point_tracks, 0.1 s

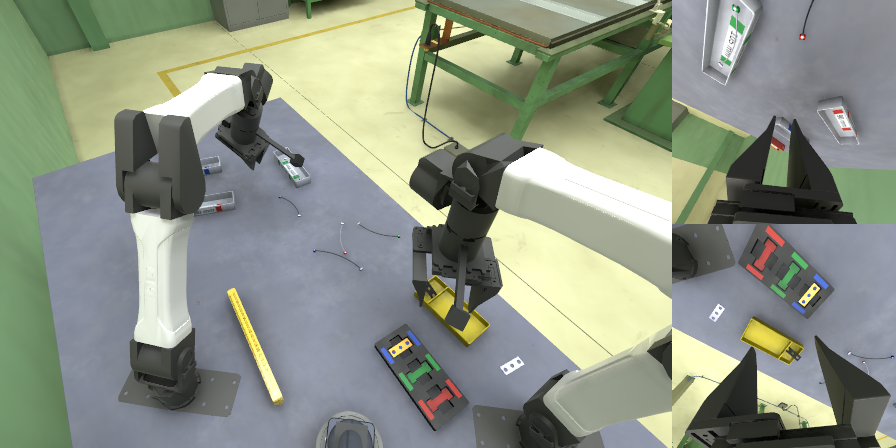R 177 128 555, 1 67 74, -99 -10 10, 75. L -198 -148 844, -32 27 91, -54 74 -41, 22. Camera 642, 0 -65 -76
0: (465.3, 258.5, 0.466)
1: (475.7, 306.3, 0.550)
2: (415.3, 299.0, 0.560)
10: (260.5, 138.4, 0.736)
11: (248.8, 168.3, 0.836)
12: (259.6, 157.0, 0.853)

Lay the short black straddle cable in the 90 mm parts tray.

0: (465.2, 258.4, 0.466)
1: (475.5, 306.2, 0.550)
2: (415.2, 298.9, 0.560)
10: (273.7, 143.0, 0.725)
11: (262.2, 174.1, 0.826)
12: (274.3, 163.8, 0.843)
